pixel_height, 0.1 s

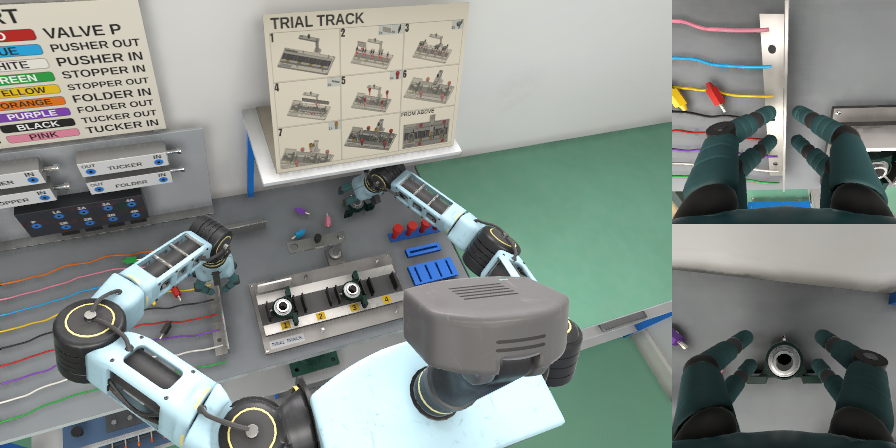R 223 1061 768, -16 92 35, 91 0 42, 64, tips 18 -40 131, 19 40 131, -19 40 131, -19 -40 131. L -124 1044 461, 0 100 0, 96 0 28, 16, tips 19 16 131, 19 -16 131, -19 -16 131, -19 16 131. Base. Camera 1107, 13 84 52, 99 -15 0

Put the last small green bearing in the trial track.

R354196031500500500499t500500500i500500500m500500500r500500500 L216282063500500500501t500500500i500499500m500500500r500500500 B500500500
